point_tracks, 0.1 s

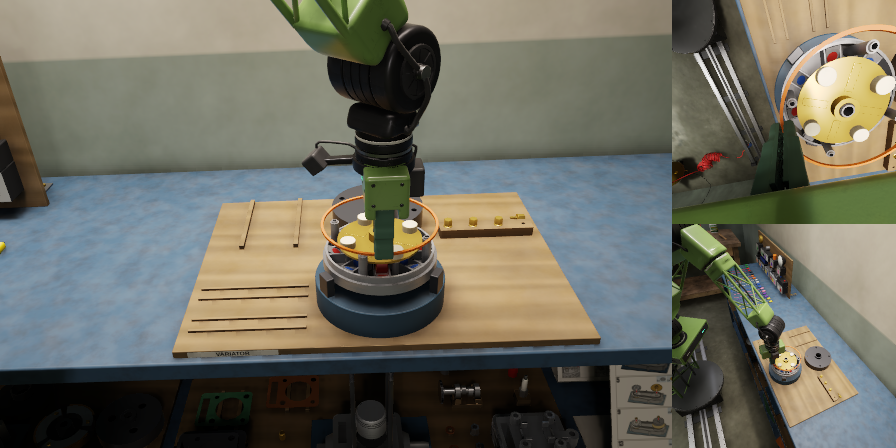R 59 43 721, 4 86 51, -1 -51 86, 3. Base. Camera 538, -4 -86 -51
0: (382.6, 170.2, 0.660)
1: (383.3, 263.0, 0.712)
2: (381.8, 252.6, 0.731)
base: (0.000, 0.000, 0.000)

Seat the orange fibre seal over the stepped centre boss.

0: (382.9, 179.2, 0.670)
1: (383.2, 270.6, 0.720)
2: (382.0, 261.8, 0.737)
